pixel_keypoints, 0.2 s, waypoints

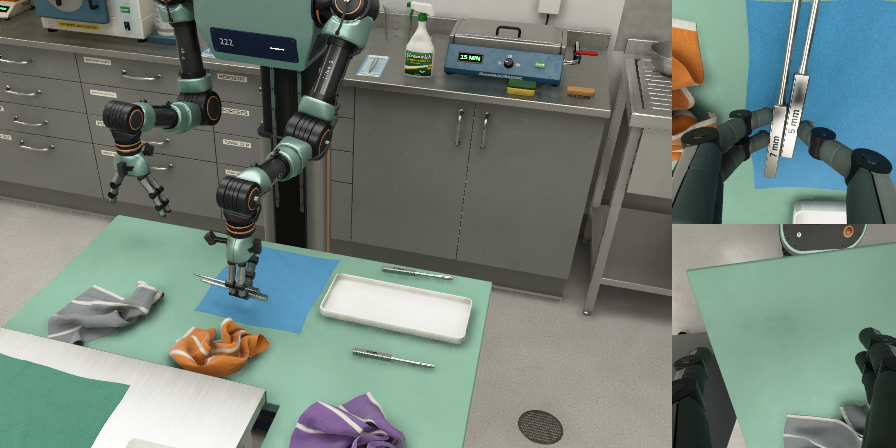R -489 -50 1758, -1 84 55, 94 20 -28, 126, tips 0 -75 146, 12 74 147, -12 74 147. L -199 138 1559, -2 84 55, 31 -52 80, 20, tips 0 19 145, 12 -17 146, -12 -19 146. Base. Camera 1884, 1 -84 -55

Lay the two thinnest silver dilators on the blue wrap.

R296405500 L406524500411586496407596504t500480492i500517493m500517494 B505508500
